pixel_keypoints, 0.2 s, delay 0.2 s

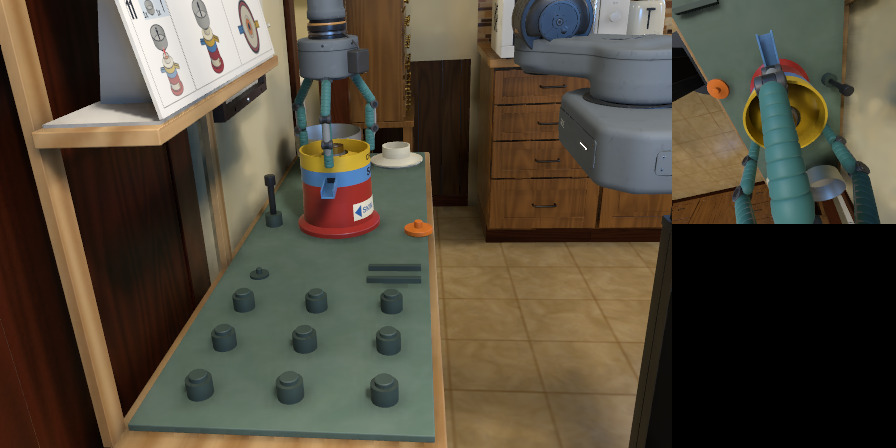R -2 -122 1077, 6 93 37, -92 19 -33, 122. Camera 434, -6 -92 -38

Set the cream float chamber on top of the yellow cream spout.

R494291499535384500458404498
